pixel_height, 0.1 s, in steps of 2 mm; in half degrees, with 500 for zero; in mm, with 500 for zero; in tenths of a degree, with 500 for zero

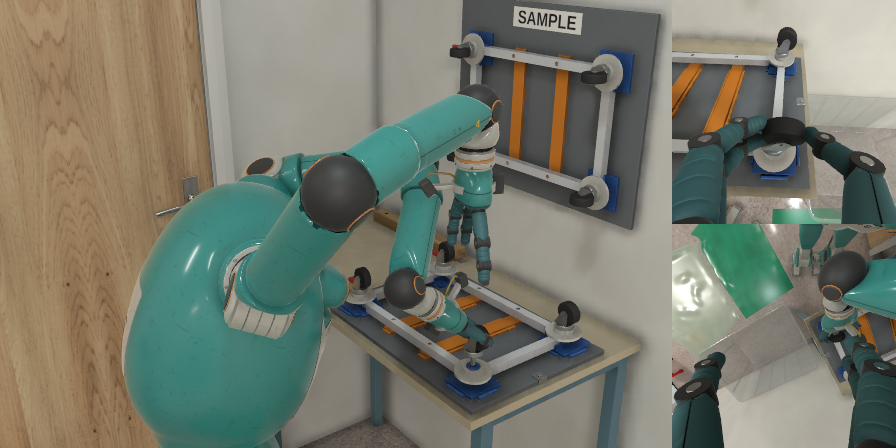R 199 500 1088, 0 100 0, -11 0 99, 126, tips 0 -75 146, 12 74 147, -12 74 147. L 251 755 1273, 64 65 42, 54 1 -84, 39, tips 0 29 144, 12 -26 146, -12 -28 146. Base. Camera 1691, -1 38 93, 100 3 0

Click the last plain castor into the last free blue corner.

R470253596 L476337464501500499485t500463484i500529488m500534486
